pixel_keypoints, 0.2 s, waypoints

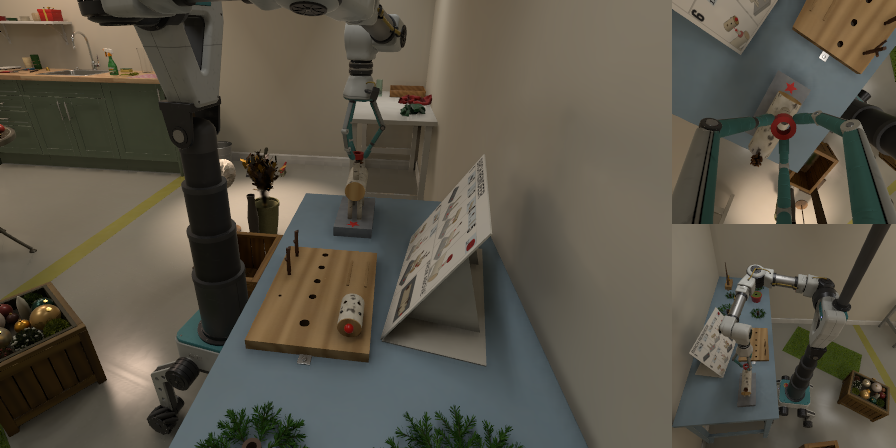R 58 -192 1024, -1 88 47, -99 -7 11, 29, tips 0 -21 199, 18 10 199, -18 11 199. Base. Camera 511, 1 -89 -46

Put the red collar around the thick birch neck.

R522329500526396501513396500t500509497i486494496m514491495 B500500500
